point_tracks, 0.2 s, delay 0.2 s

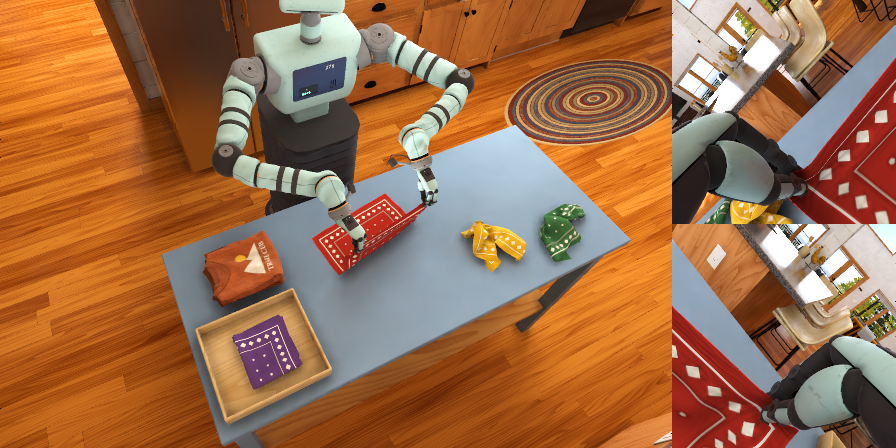R 64 68 1285, 10 69 71, 59 53 -60, 0, tips 12 32 106, 18 41 105, 3 40 106. L 280 -65 1384, 8 70 71, -49 -59 64, 0, tips 14 -34 105, 18 -43 106, 5 -40 106. Base. Camera 2098, 3 -57 -82
0: (354.3, 217.4, 1.199)
1: (355.0, 244.8, 1.291)
2: (359.3, 248.7, 1.279)
3: (0.012, 0.032, 0.106)
4: (0.018, 0.041, 0.105)
5: (0.003, 0.040, 0.106)
10: (428.3, 171.6, 1.299)
11: (423.5, 200.1, 1.391)
12: (427.5, 203.7, 1.378)
13: (0.014, -0.034, 0.105)
14: (0.018, -0.043, 0.106)
15: (0.005, -0.040, 0.106)
base: (0.000, 0.000, 0.000)

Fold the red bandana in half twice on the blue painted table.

0: (358.2, 225.2, 1.204)
1: (359.8, 253.1, 1.292)
2: (364.2, 256.9, 1.279)
3: (0.015, 0.057, 0.095)
4: (0.016, 0.027, 0.099)
5: (0.004, 0.031, 0.102)
10: (432.0, 179.0, 1.305)
11: (428.1, 207.9, 1.393)
12: (432.1, 211.4, 1.380)
13: (0.015, -0.057, 0.095)
14: (0.016, -0.027, 0.099)
15: (0.004, -0.032, 0.102)
